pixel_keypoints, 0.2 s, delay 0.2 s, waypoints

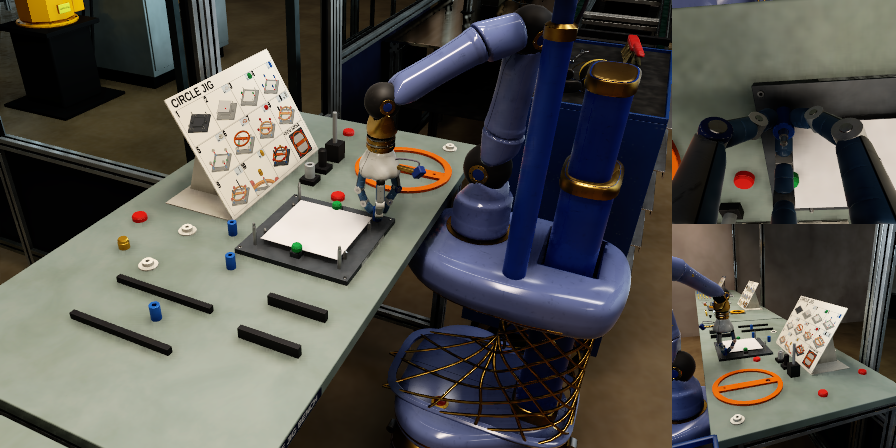R 92 -32 1379, 0 85 53, -86 27 -43, 14, tips 0 -15 146, 13 7 146, -13 8 146. Base. Camera 747, 0 -85 -53

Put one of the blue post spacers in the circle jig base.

R543408502548477503533484501t500498500i502501500m498501500 B500500500
